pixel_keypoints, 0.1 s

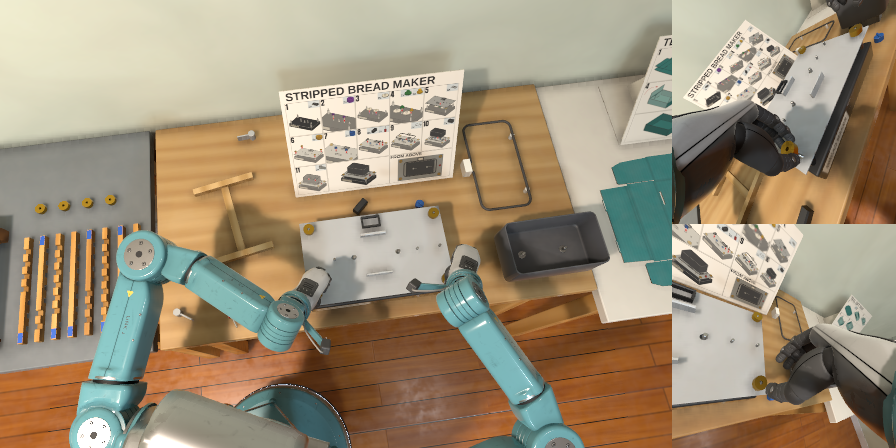R 254 102 1051, 1 32 95, 47 -84 28, 34, tips 15 22 124, 24 72 126, 6 71 125. L -41 153 1069, 1 31 95, -38 88 -28, 17, tips 16 -30 124, 24 -61 125, 6 -63 125. Base. Camera 1195, 0 -32 -95

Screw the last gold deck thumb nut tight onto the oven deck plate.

R629548500609587499621551501t499500500i500500500m500500500 L478588503478611505483597501t501488497i499505499m500507497 B500500500
